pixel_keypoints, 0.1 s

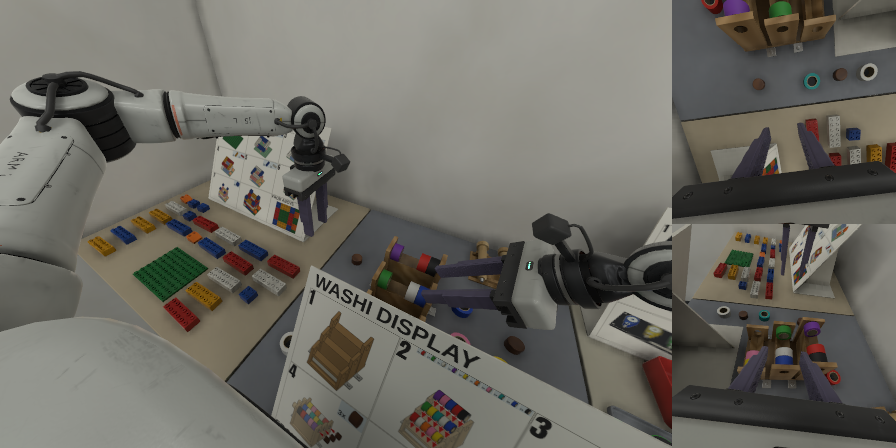R 193 113 427, -53 25 81, 62 -54 57, 58. L -52 0 579, 2 75 66, -52 57 -64, 50. Base. Camera 515, 0 -77 -63

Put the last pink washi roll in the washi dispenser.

R696632499611646506627604502 L475438500471511501487488500 B500500500
